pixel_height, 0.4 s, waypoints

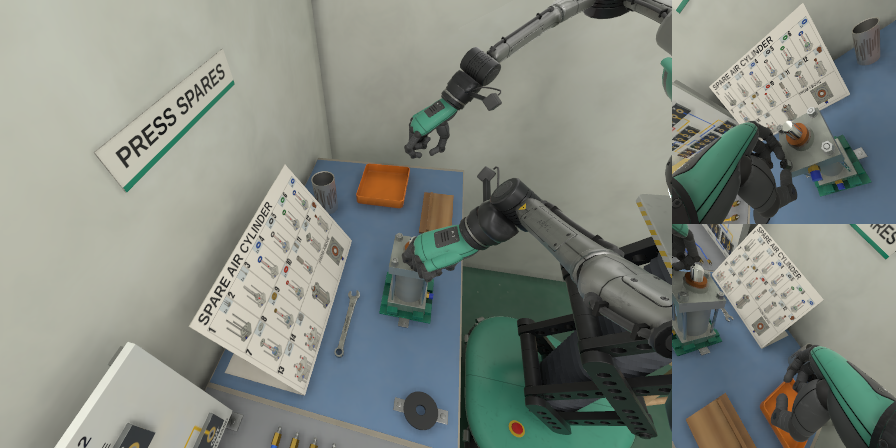R 173 501 657, 0 100 -1, -98 0 -18, 8, tips 17 30 106, 18 64 108, 6 44 74, -10 40 66, -21 39 60. L 129 544 354, 0 100 0, 100 0 -9, 7, tips 18 -31 106, 18 -62 108, 6 -44 65, -9 -41 58, -22 -40 53. Base. Camera 729, -7 74 67, 100 10 0

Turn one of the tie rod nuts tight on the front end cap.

R424156229500500500499t500500500i500500500m500499500r500500500l500500499 L429269185501414500501t500500500i500499500m500500506r500502503l501502503 B500500500
